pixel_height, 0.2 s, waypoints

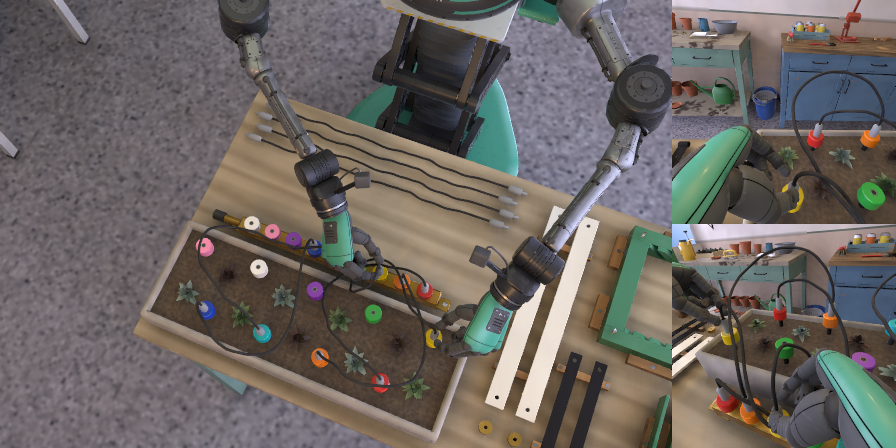R -17 1324 424, 62 76 -21, -30 -1 -95, 6, tips 15 32 124, 15 62 126, 7 44 74, -10 40 65, -21 39 59. L 95 1267 282, -62 78 9, 14 0 99, 6, tips 15 -32 124, 16 -62 125, 7 -44 74, -10 -41 65, -22 -39 60. Base. Camera 1413, -6 93 36, 100 7 0

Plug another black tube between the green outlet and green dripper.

R374266091500500500499t500500500i500499499m500500500r500501501l500500500 L441333147500500499501t500500500i500500501m500500500r500501501l500500500 B501500500
